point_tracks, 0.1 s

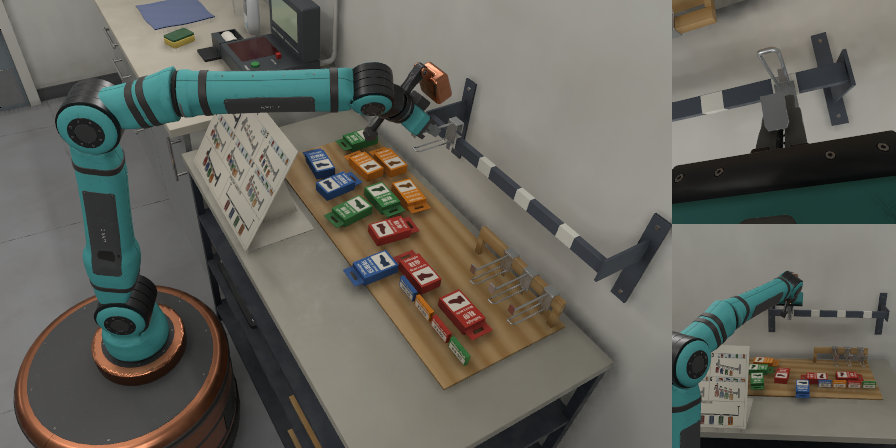R 215 -210 1247, 65 23 72, -48 -62 62, 4. Base. Camera 1031, 3 -73 -69
0: (401.1, 108.3, 1.160)
1: (434.9, 131.2, 1.240)
2: (428.6, 125.6, 1.254)
base: (0.000, 0.000, 0.000)

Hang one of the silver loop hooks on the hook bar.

0: (401.5, 111.4, 1.167)
1: (434.7, 133.3, 1.247)
2: (429.5, 128.6, 1.260)
